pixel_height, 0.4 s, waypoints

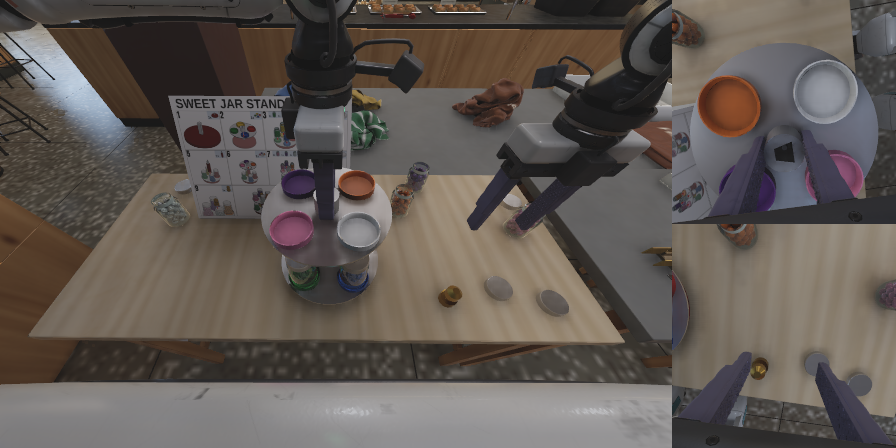R 285 307 240, 0 100 0, 100 0 0, 76. L -15 276 258, 0 100 0, -3 0 -100, 41. Base. Head 0 53. Camera 496, 0 80 60, 100 0 0

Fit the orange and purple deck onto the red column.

R499220189 L326200219500500500490 B500500500
